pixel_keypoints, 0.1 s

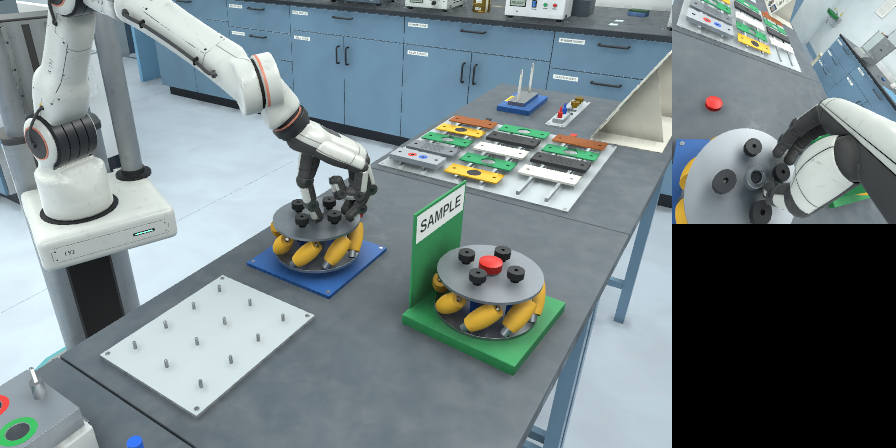R -2 -25 1088, 1 88 48, 94 -17 28, 39, tips 24 33 177, 34 93 178, 9 93 178, -14 56 92, -31 56 84. Camera 616, -2 -87 -48

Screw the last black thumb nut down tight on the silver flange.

R497389500487484495509472506t498504500i500500500m500500500r499501502l501500501
